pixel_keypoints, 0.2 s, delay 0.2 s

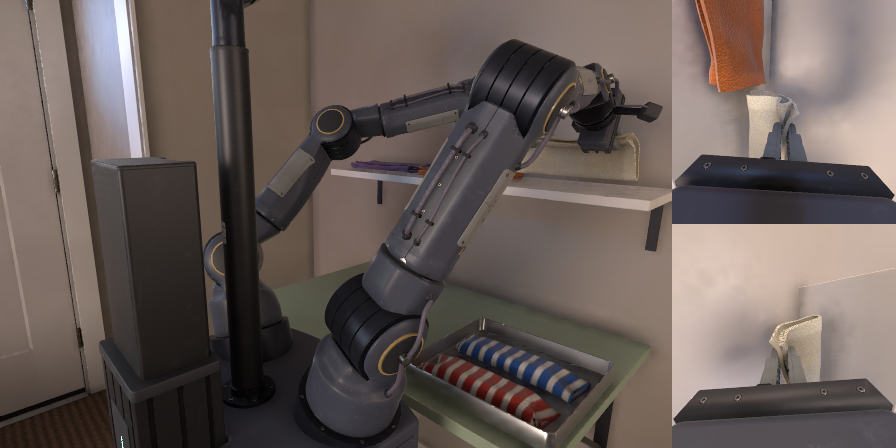R 564 -168 861, 69 26 67, -30 95 -6, 10. L 454 -194 986, 69 27 67, 31 -95 6, 8. Base. Camera 489, -1 -98 -22

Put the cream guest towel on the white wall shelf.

R774355517789384515786400515 L686356515707382514705395514
